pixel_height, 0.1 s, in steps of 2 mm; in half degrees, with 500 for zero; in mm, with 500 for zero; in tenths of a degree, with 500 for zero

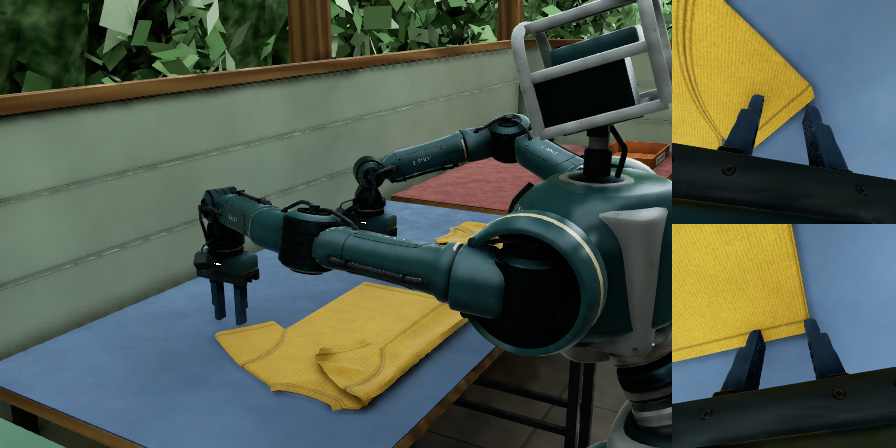R 60 526 1517, -1 100 -1, -84 0 55, 39. L -205 529 1275, 1 100 0, -84 0 54, 39. Base. Camera 1354, -1 27 96, 100 2 0

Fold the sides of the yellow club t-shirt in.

R368269411 L230316410
